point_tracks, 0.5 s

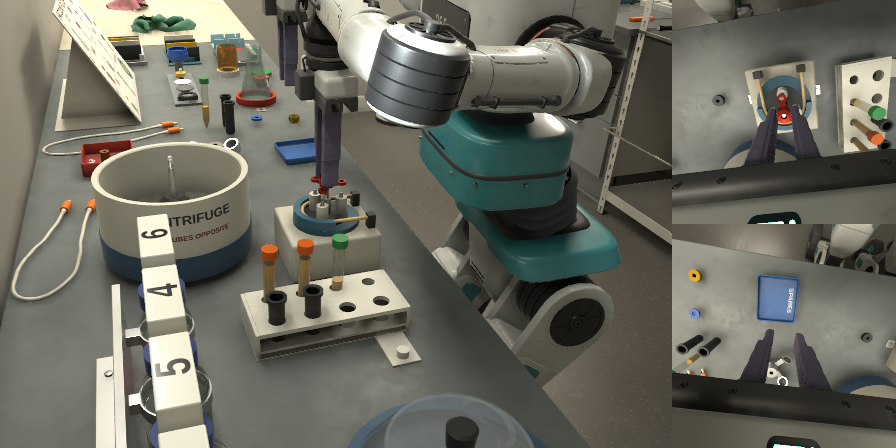R -95 -292 1318, -2 87 48, 30 47 -83, 31. L -14 -75 1001, -2 87 49, 29 47 -83, 21. Base. Camera 563, 2 -88 -48
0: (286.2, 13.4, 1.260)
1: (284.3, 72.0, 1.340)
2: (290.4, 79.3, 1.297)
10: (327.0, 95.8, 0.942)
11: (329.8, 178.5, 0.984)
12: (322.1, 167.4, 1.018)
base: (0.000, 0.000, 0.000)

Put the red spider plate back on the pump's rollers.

0: (286.3, 13.4, 1.260)
1: (284.3, 72.0, 1.340)
2: (290.5, 79.3, 1.297)
10: (326.9, 104.9, 0.949)
11: (328.7, 185.1, 0.995)
12: (323.1, 176.8, 1.019)
